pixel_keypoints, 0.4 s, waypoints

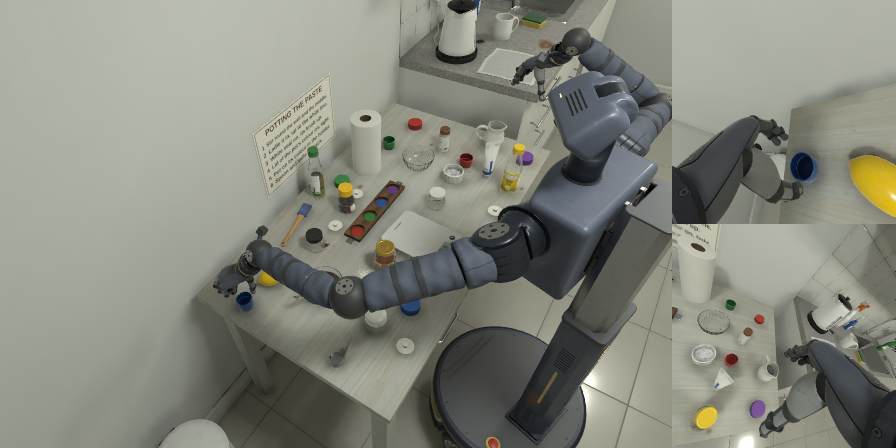R 615 -431 1497, 7 68 73, -47 -62 62, 96, tips 15 -12 123, 21 106 124, 4 106 125, -13 107 122, -28 104 102. L -287 194 1381, 7 67 74, 99 2 -11, 66, tips 15 -6 124, 24 -87 125, 6 -87 125, -10 -41 66, -21 -39 60. Base. Camera 1957, -7 -68 -73

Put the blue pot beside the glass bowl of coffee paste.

R699246500t500500500i500500500r500500500 L399578534422614532395612531t500500500i500499500m500500500r500500500l500500500 B500500500
